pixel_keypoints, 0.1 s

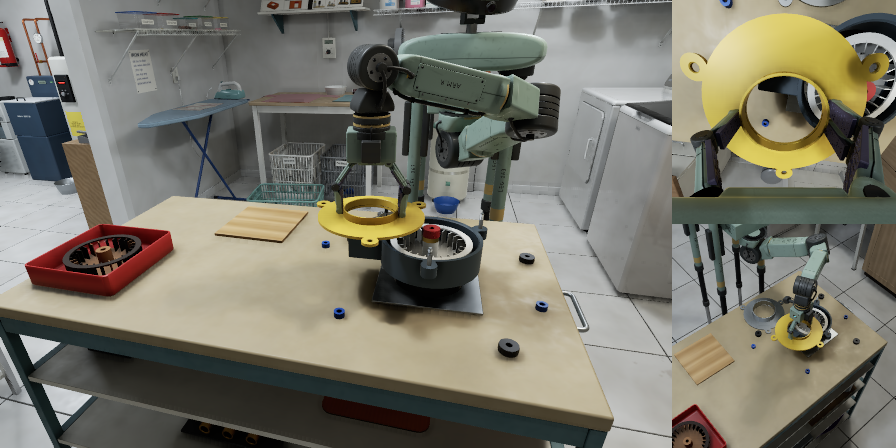R 64 -28 743, 2 91 41, 100 2 -9, 100. Base. Camera 456, -3 -91 -42

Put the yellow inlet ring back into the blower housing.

R566380503533473508593476501 B500500500
